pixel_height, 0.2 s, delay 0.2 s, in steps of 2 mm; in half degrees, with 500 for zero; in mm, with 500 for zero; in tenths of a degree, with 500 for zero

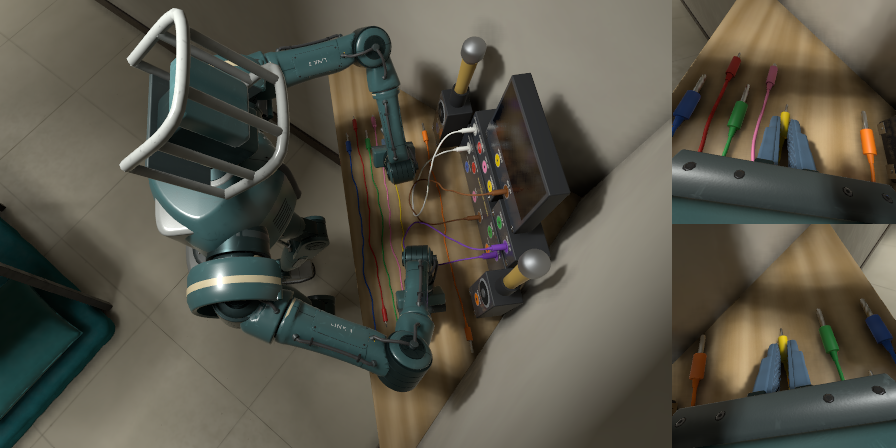R 150 1165 138, 8 64 -76, -99 -1 -11, 11. L 86 1165 683, -9 64 76, 99 0 12, 11. Base. Camera 1981, -5 94 35, 100 5 0

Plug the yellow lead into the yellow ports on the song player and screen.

R422334413500492501490 L387139417500506500489 B500500500
